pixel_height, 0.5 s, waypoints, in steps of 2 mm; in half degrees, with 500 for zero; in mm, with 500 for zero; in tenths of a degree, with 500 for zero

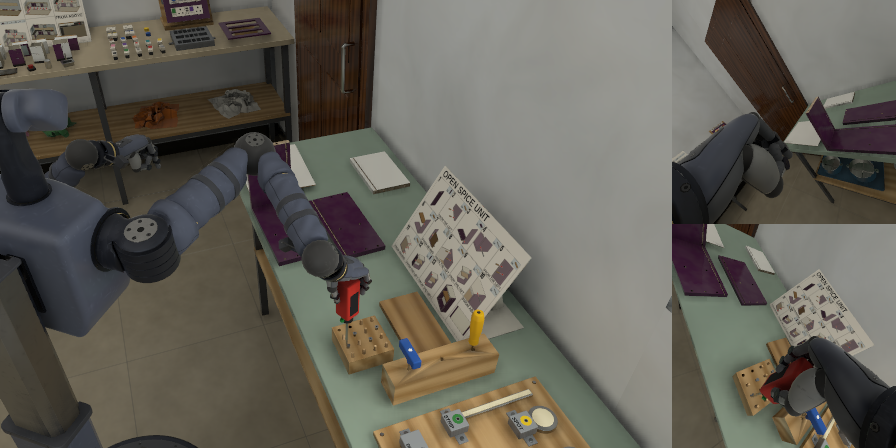R 22 999 990, 1 100 1, 55 -1 83, 27, tips 16 26 123, 23 62 124, 1 74 126, -12 72 121, -28 65 109. L -475 903 1371, 35 87 34, -42 47 -78, 0, tips 21 -44 80, 17 -48 124, 6 -43 74, -10 -40 66, -22 -39 60. Base. Camera 2086, 0 63 78, 100 -1 0

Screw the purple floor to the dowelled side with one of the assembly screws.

R343289549500500500485t504543479i497483493m504475490r502489496l500499500 L156164591t500500500i500499500m500500500r500500501l500500500
